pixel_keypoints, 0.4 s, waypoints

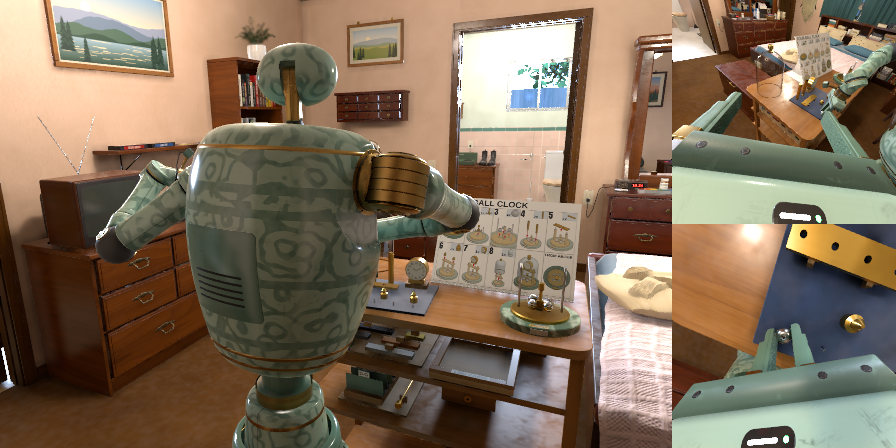R 60 210 1341, -2 87 49, 98 -7 16, 21. L -333 -107 1397, 93 16 33, 27 32 -91, 110. Base. Camera 537, -2 -97 -23

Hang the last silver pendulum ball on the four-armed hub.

R524541495518592497526591494 L352436500 B500500500
